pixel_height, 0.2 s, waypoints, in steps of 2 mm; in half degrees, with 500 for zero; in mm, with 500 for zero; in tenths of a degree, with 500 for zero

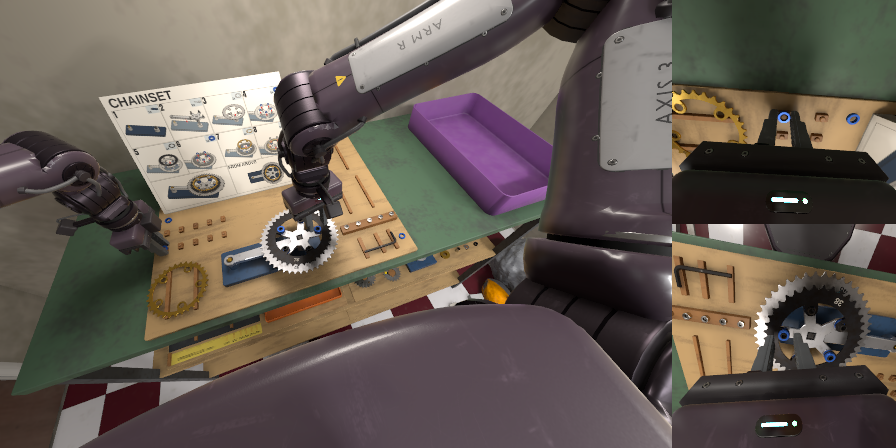R -44 429 297, 0 100 0, -84 0 -55, 26. L -445 509 275, 0 100 -1, -32 1 95, 18. Base. Camera 1387, 0 83 56, 100 0 0

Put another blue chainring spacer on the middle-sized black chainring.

R322221479501513500504 L157243447500499500482 B500500500
